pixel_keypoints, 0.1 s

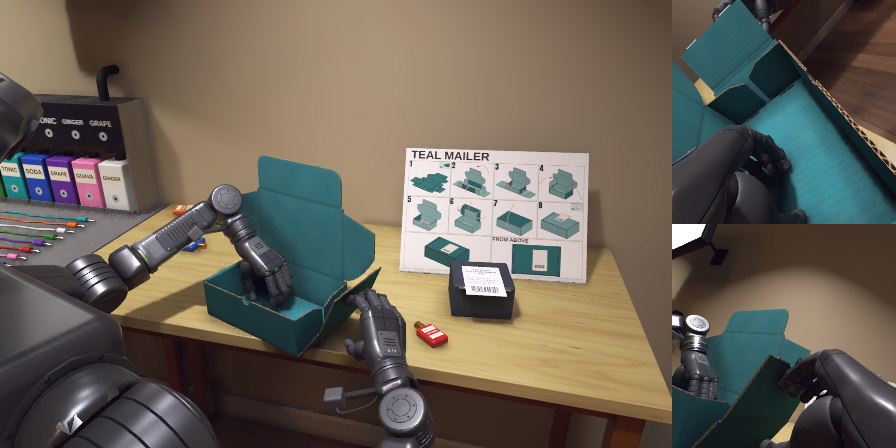R 28 171 896, -36 3 93, 13 -99 9, 54, tips 15 12 124, 21 81 126, 4 82 125, -13 82 122, -28 84 109. L -155 162 1109, 3 91 40, -82 -21 53, 42, tips 15 -18 124, 21 -75 125, 4 -75 125, -13 -76 122, -27 -77 109. Base. Camera 608, -2 -92 -40

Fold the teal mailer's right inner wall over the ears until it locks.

R543648510518664514515606509t500500500i501500500m500499500r500500500l500501500 L422543504418612502437624505t498497501i500499501r500500500l500500500 B500500500
